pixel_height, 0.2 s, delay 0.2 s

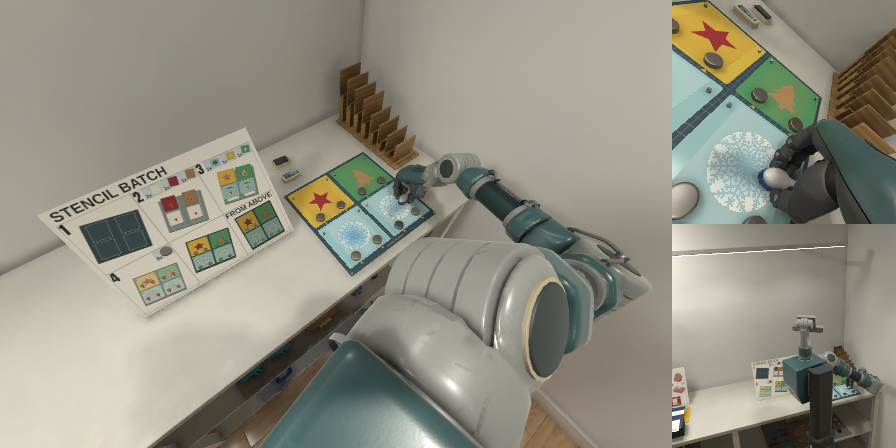R 205 650 521, 0 100 0, -62 0 79, 14, tips 12 28 124, 26 57 126, 5 58 125, -10 43 56, -22 42 51. Base. Head -49 57. Camera 672, 0 84 54, 100 0 0

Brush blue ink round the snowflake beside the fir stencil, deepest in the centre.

R392192020500500500486t509524492i495484493m500494497r500500500l501500501 B500500500
